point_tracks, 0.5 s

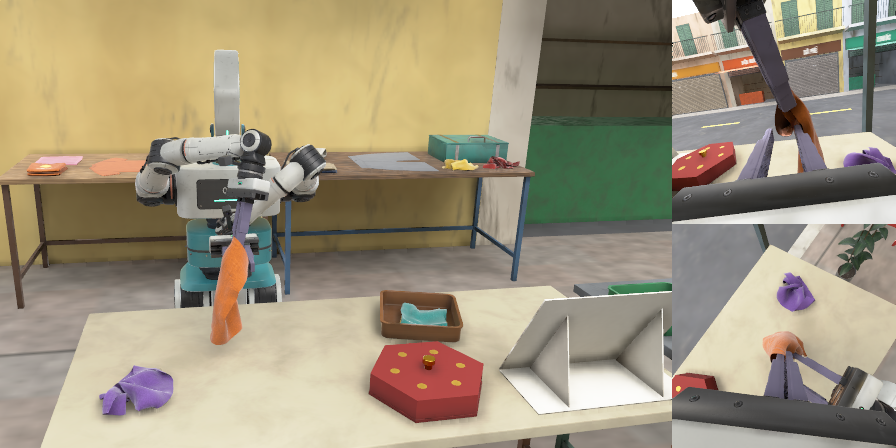R -244 52 1504, -17 98 -5, -63 -7 77, 2. L -236 107 1526, 29 34 -90, -96 5 -29, 38. Base. Camera 1606, 4 -95 -30
0: (245.2, 196.6, 1.510)
1: (238.7, 244.6, 1.495)
2: (234.2, 243.7, 1.512)
10: (234.4, 247.5, 1.634)
11: (229.3, 266.4, 1.518)
12: (252.5, 264.7, 1.534)
base: (0.000, 0.000, 0.000)

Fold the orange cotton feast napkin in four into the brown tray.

0: (245.2, 196.5, 1.510)
1: (238.6, 244.5, 1.496)
2: (234.5, 243.7, 1.511)
10: (235.0, 250.2, 1.616)
11: (229.8, 269.6, 1.500)
12: (253.3, 267.8, 1.517)
